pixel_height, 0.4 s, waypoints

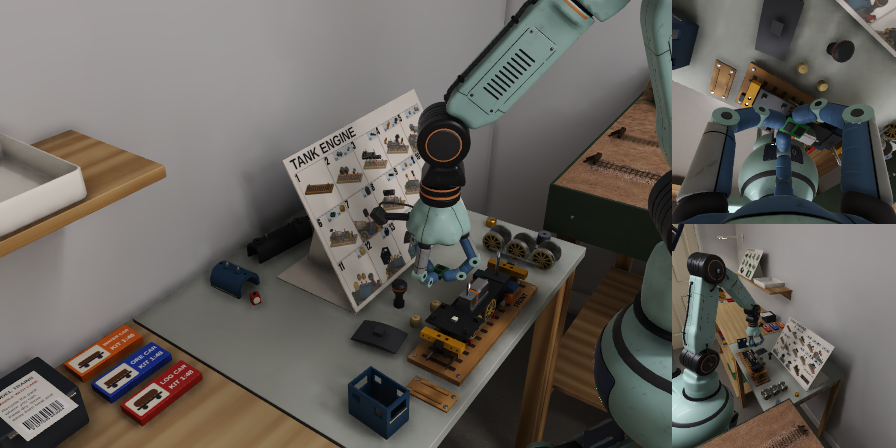R 138 619 835, 0 100 0, 61 0 79, 14, tips 0 -7 131, 17 9 131, -16 9 131. Base. Camera 744, -2 52 85, 100 3 0

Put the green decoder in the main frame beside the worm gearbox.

R450309095499500500486t500501499i494498496m507498496 B500500500
